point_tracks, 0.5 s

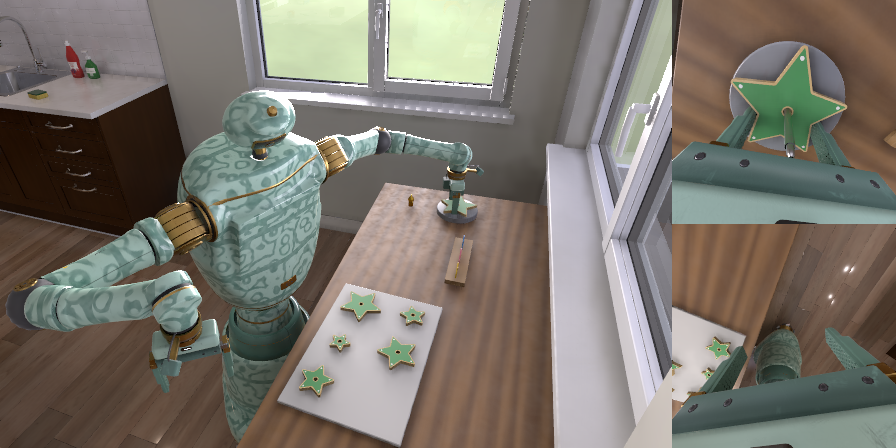R -266 294 868, 3 83 56, -96 18 -21, 110. L 440 -71 1692, 4 83 56, -9 56 -82, 75. Base. Camera 943, -4 -83 -56
0: (183.4, 332.6, 0.800)
1: (231.0, 367.2, 0.882)
2: (161.8, 384.3, 0.854)
10: (455.4, 175.8, 1.625)
11: (453.6, 210.9, 1.653)
12: (450.5, 197.5, 1.731)
base: (0.000, 0.000, 0.000)

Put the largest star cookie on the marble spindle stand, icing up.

0: (183.6, 332.5, 0.800)
1: (231.2, 367.2, 0.882)
2: (162.0, 384.2, 0.854)
10: (455.4, 175.9, 1.625)
11: (453.9, 211.9, 1.648)
12: (450.4, 196.9, 1.736)
